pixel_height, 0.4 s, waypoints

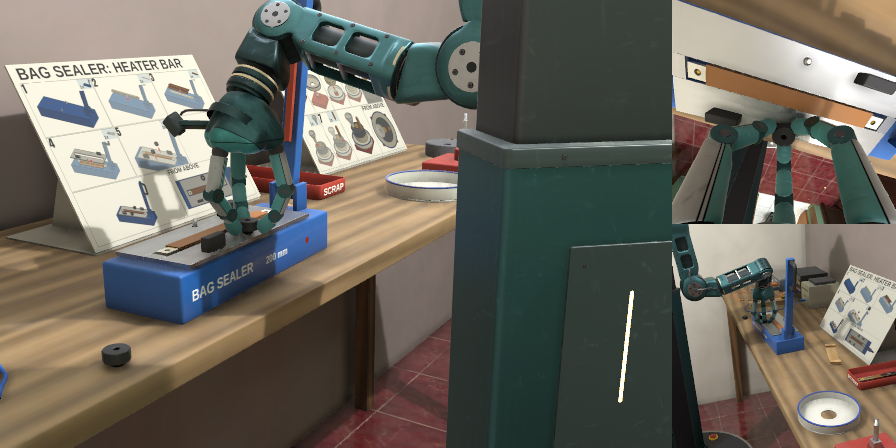R -112 243 924, 0 100 0, 66 0 75, 23, tips 0 -19 152, 16 9 152, -18 10 152. Base. Camera 326, 0 26 97, 100 0 0

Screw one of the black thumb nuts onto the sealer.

R247219084501600501485t500506498i493496497m507496497 B500500500
